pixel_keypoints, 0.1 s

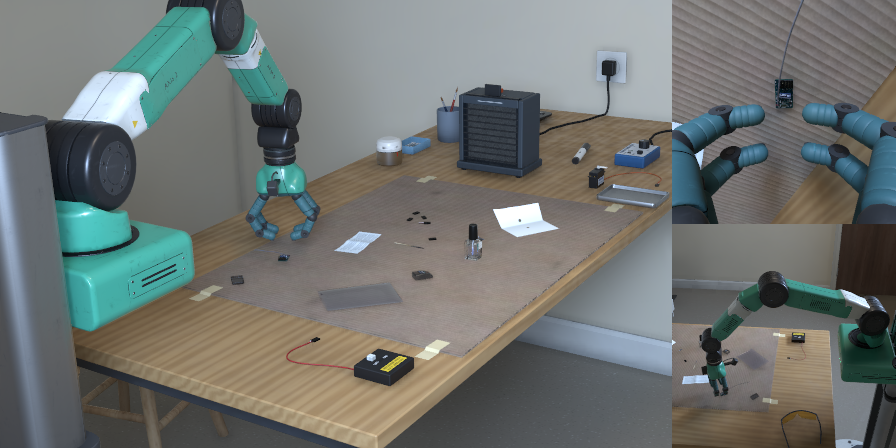R -97 26 2116, 4 94 33, -99 0 13, 27, tips 18 -22 131, 18 22 131, -18 22 131, -18 -22 131. Camera 752, -4 -94 -33

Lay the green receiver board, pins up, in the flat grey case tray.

R445443504462534505437534505t500500500i500500500m500500500r500500500
